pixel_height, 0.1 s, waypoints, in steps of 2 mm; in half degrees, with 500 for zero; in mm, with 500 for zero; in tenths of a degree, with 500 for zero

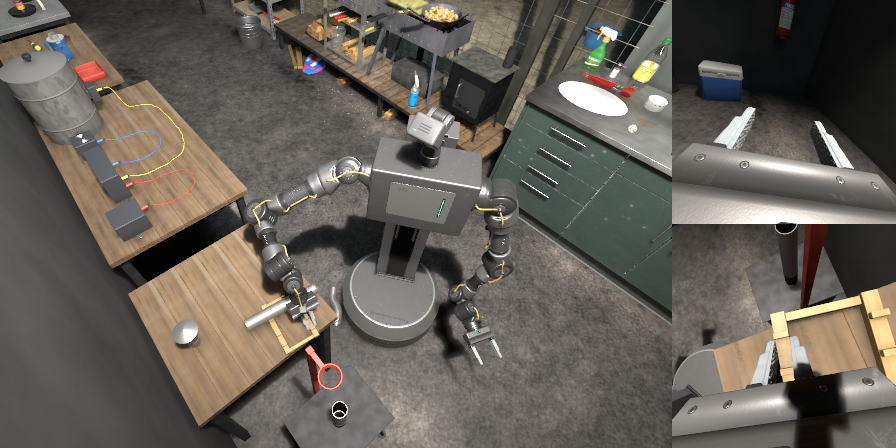R -94 1350 527, 28 85 -44, -85 0 -53, 19. L 633 1525 450, 32 12 -94, -95 0 -32, 78. Base. Camera 2109, 0 80 60, 100 0 0

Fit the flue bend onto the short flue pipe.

R309320380501492501482 L489357292500501500500 B500500500
